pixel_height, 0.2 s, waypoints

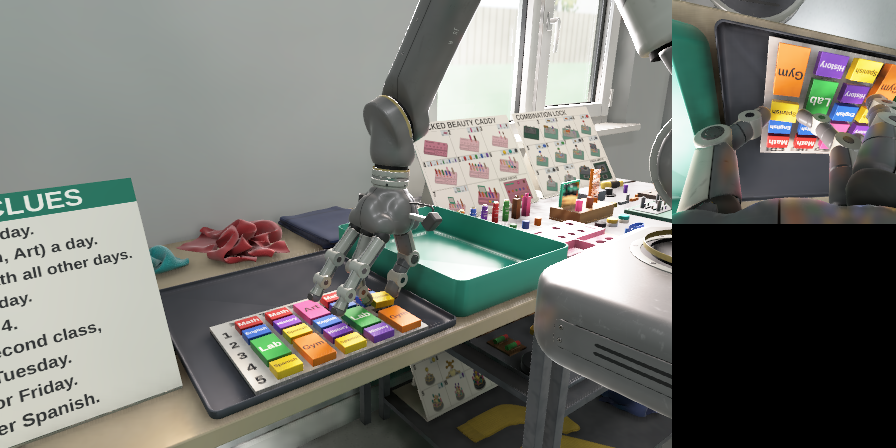R 62 335 715, -10 99 -6, -79 -12 -61, 34, tips 0 -30 176, 30 110 168, 0 27 178, -30 111 168. Base. Camera 387, -1 29 96, 100 3 0

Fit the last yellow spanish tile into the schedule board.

R379291047500501500485t500504499i500500501m500494499r500500500 B500500500
